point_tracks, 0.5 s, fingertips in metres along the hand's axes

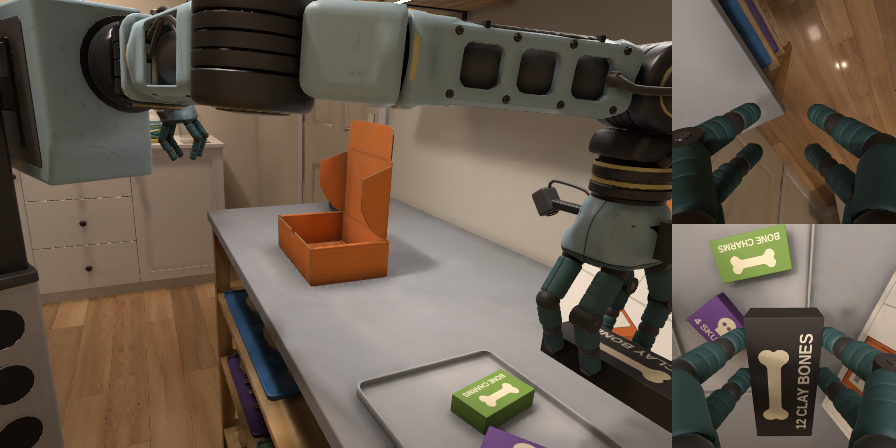R 239 106 416, -2 96 28, 91 -10 41, 49, tips 18 -33 131, 19 33 131, -19 33 131, -19 -33 131. L -381 -180 1156, 6 92 38, -99 1 14, 34, tips 18 25 131, 19 -25 131, -19 -26 131, -19 25 131. Base. Camera 335, 3 -96 -28
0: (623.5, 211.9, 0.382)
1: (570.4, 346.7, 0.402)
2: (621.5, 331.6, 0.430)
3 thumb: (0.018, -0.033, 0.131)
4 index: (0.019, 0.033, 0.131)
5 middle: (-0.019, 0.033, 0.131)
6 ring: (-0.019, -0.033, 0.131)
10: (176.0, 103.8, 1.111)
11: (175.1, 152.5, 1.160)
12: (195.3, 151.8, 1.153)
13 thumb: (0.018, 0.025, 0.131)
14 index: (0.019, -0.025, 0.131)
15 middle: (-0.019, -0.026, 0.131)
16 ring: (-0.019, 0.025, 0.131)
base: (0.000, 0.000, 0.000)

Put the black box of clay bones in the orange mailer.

0: (623.4, 203.8, 0.382)
1: (575.0, 337.1, 0.405)
2: (615.5, 325.9, 0.427)
3 thumb: (0.018, -0.019, 0.128)
4 index: (0.019, 0.009, 0.125)
5 middle: (-0.019, 0.009, 0.125)
6 ring: (-0.019, -0.009, 0.125)
10: (176.2, 103.9, 1.111)
11: (175.2, 152.5, 1.160)
12: (195.5, 151.8, 1.153)
13 thumb: (0.018, 0.026, 0.131)
15 middle: (-0.019, -0.025, 0.131)
base: (0.000, 0.000, 0.001)
